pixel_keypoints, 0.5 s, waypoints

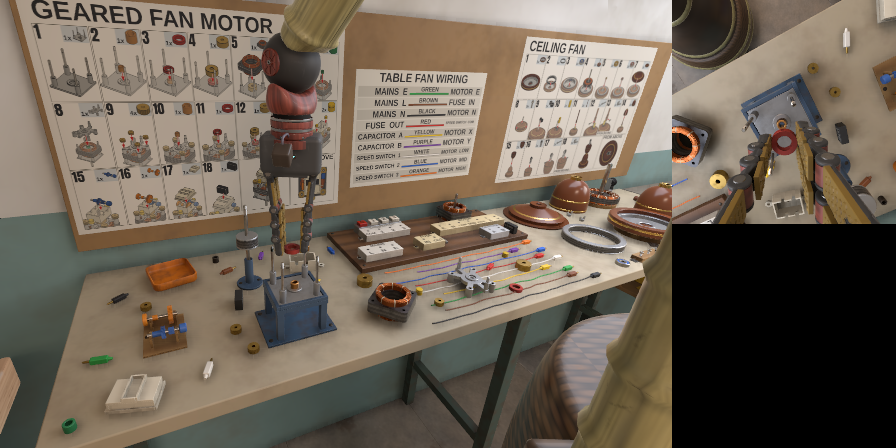R -74 27 632, -4 91 40, -100 -4 -1, 26. Camera 459, 4 -91 -41

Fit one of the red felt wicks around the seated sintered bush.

R458466536469562534448560534
